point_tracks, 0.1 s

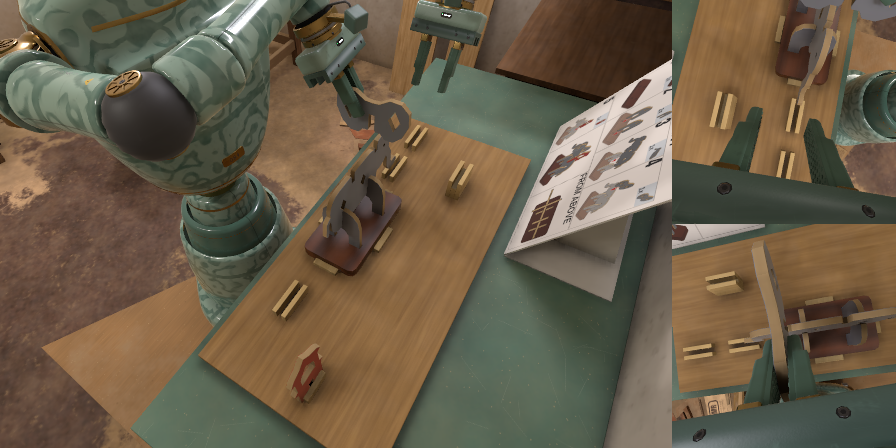R 38 -194 664, 47 70 55, -49 72 -49, 9. L 169 -255 724, -21 86 46, -85 -40 36, 40. Camera 681, -5 -59 -81
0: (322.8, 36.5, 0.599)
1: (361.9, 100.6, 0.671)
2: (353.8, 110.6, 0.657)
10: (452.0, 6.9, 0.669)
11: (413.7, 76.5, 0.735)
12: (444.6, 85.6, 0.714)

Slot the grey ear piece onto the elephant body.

0: (325.2, 38.3, 0.609)
1: (361.9, 103.6, 0.678)
2: (355.9, 110.4, 0.668)
10: (451.7, 6.9, 0.669)
11: (413.4, 76.5, 0.735)
12: (444.4, 85.6, 0.713)
